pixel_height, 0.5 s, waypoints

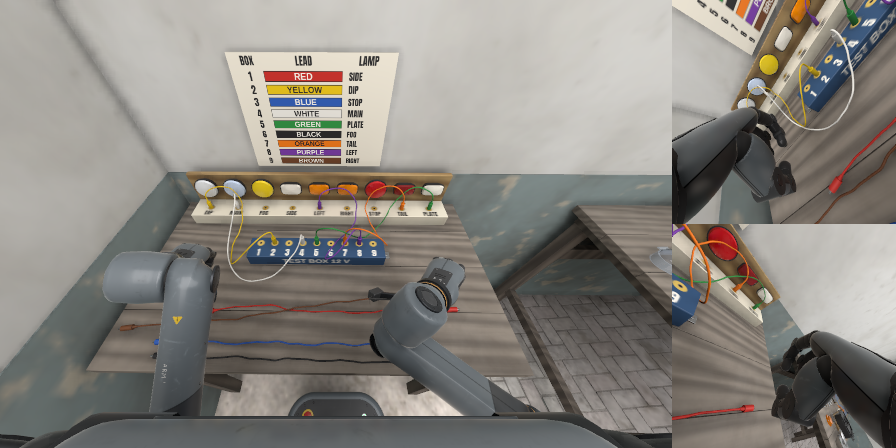R 246 487 234, 46 88 8, 48 -33 81, 11, tips 17 28 107, 26 65 109, 6 44 75, -13 40 66. L -328 491 260, -33 94 -2, -1 -2 -100, 10, tips 17 -28 107, 26 -65 109, 6 -44 75, -13 -40 66. Base. Head 0 49. Camera 631, 0 75 66, 100 0 0

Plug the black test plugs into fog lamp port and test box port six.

R446353062469472460501t500500500i500500500m500500500r500500500 L150344058520484553499t499500500i500500500m500500500r500500500 B500500500 E501500
